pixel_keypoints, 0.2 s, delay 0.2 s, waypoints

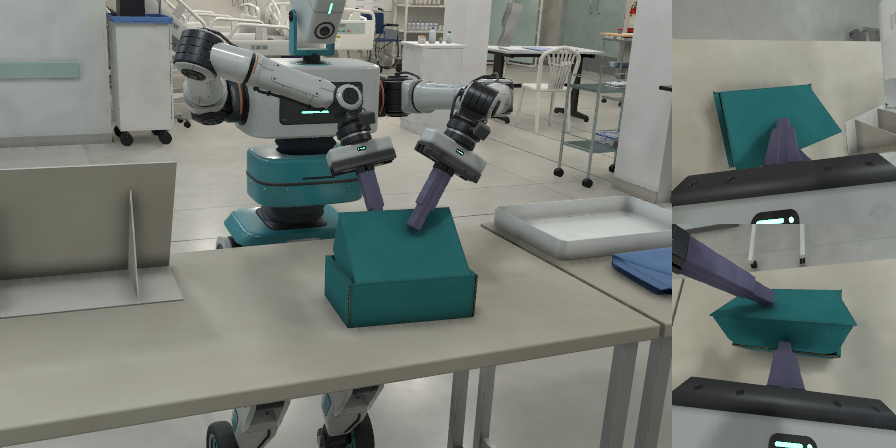R 88 0 1594, 27 95 -13, -95 25 -19, 0. L 150 -4 1517, -47 88 -1, -81 -43 -39, 0. Base. Camera 607, 3 -96 -29

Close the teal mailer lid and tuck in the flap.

R529416493550500493541503493 L608415501574495502582502502
